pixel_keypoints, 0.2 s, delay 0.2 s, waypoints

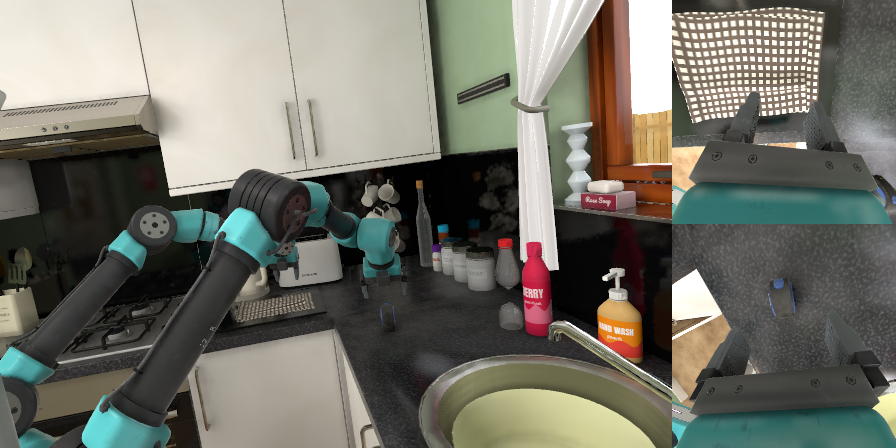R 135 178 1123, 17 80 58, 99 -11 -12, 94. L -168 174 1411, 9 83 55, 100 -8 -5, 56. Camera 488, -13 -98 -14

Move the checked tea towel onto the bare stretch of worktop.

R544547502528598502569592502 L465536523479572531457577523
